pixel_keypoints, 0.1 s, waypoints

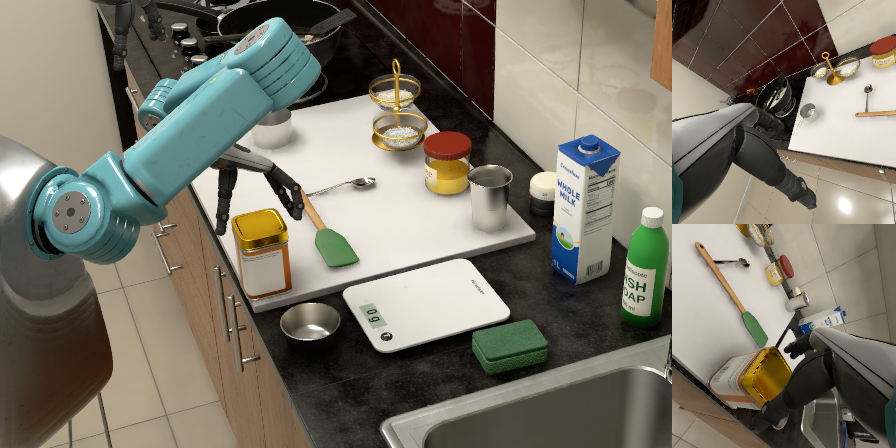R -120 -7 1718, 16 96 24, 94 -22 24, 96, tips 15 -12 123, 21 106 124, 4 106 125. L -319 -285 1813, 6 83 55, -42 52 -74, 96, tips 15 12 123, 21 -106 124, 4 -106 125. Camera 1056, -6 -83 -55

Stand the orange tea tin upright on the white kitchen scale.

R408400509387525509458500508t500500500 L292138500
